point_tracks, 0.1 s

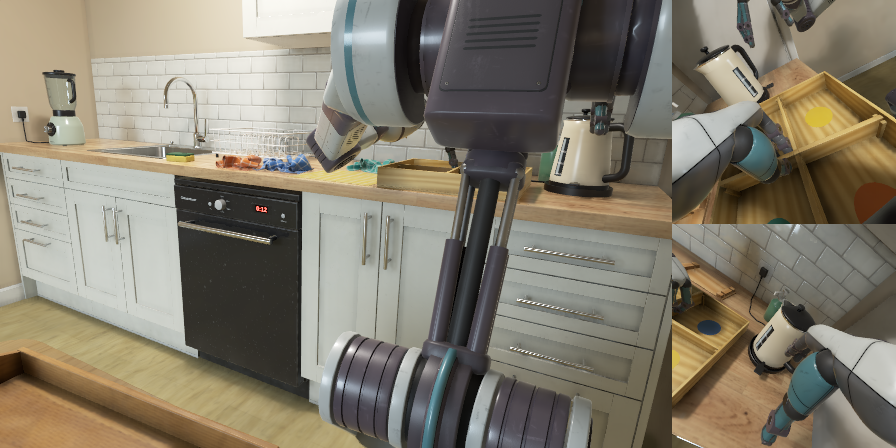R 653 -239 1079, -3 97 25, 48 -21 85, 119, tips 21 -14 152, 30 130 154, 6 130 155. L 388 -175 1356, -8 99 14, -90 -13 42, 2, tips 20 -45 153, 33 -67 155, 5 -69 154. Base. Camera 1128, 3 -97 -25
0: (606.9, 75.9, 1.048)
1: (599.0, 127.3, 1.019)
2: (596.9, 126.2, 1.138)
3: (0.021, -0.014, 0.152)
4: (0.030, 0.130, 0.154)
5: (0.006, 0.130, 0.155)
10: (463.8, 127.7, 1.340)
11: (455.6, 166.5, 1.361)
12: (462.9, 167.1, 1.351)
13: (0.020, -0.045, 0.153)
14: (0.033, -0.067, 0.155)
15: (0.005, -0.069, 0.154)
base: (0.000, 0.000, 0.000)

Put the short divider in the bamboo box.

0: (606.9, 75.9, 1.048)
1: (599.1, 127.4, 1.019)
2: (596.9, 126.2, 1.138)
10: (463.5, 129.7, 1.341)
11: (455.8, 168.5, 1.362)
12: (462.3, 169.0, 1.353)
13: (0.025, -0.071, 0.143)
14: (0.029, -0.048, 0.146)
15: (0.006, -0.064, 0.152)
